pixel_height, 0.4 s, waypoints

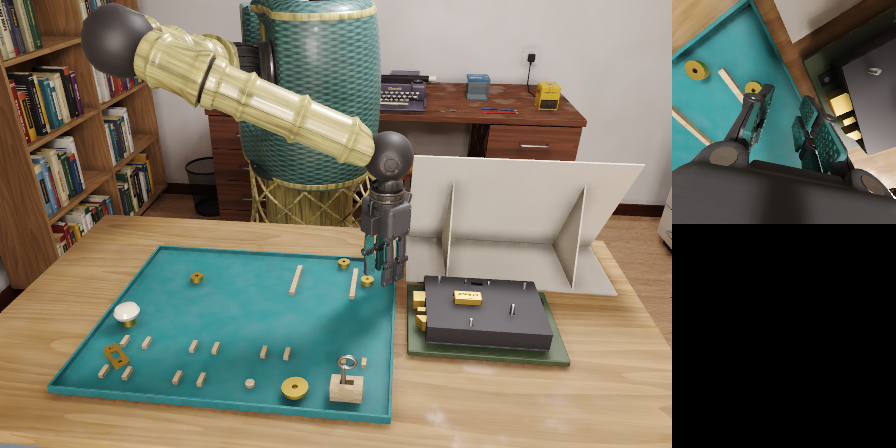R 90 572 877, 0 100 0, 62 0 -79, 36. Base. Camera 641, 0 48 88, 100 0 0

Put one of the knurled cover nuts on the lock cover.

R367267048500469501500 B500500500
